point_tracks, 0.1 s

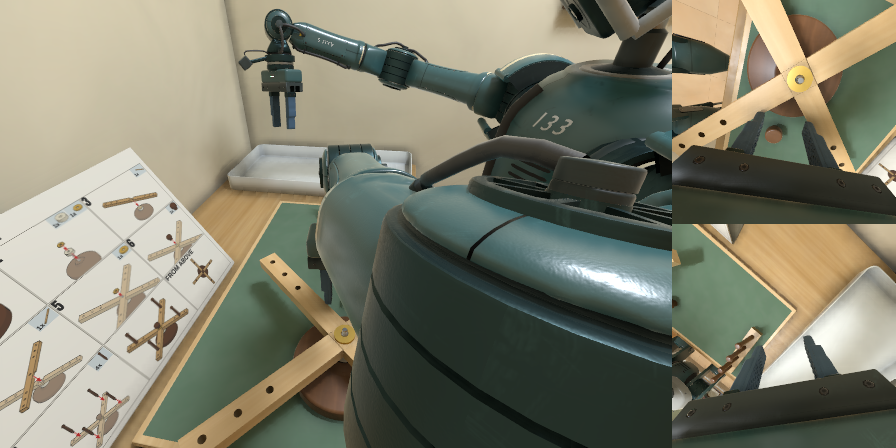R -133 -256 798, -1 92 39, -67 -30 68, 54. L 21 110 486, 2 82 57, -100 -2 6, 53. Base. Camera 474, -2 -82 -57
0: (279.7, 69.4, 0.750)
1: (290.9, 123.2, 0.773)
2: (274.7, 120.9, 0.823)
10: (348.5, 231.6, 0.417)
11: (324.6, 293.4, 0.488)
12: (372.2, 294.9, 0.483)
base: (0.000, 0.000, 0.000)

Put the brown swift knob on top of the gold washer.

0: (279.6, 69.2, 0.750)
1: (290.9, 123.1, 0.772)
2: (274.6, 120.8, 0.822)
10: (352.0, 221.1, 0.458)
11: (328.6, 282.0, 0.524)
12: (374.0, 278.4, 0.529)
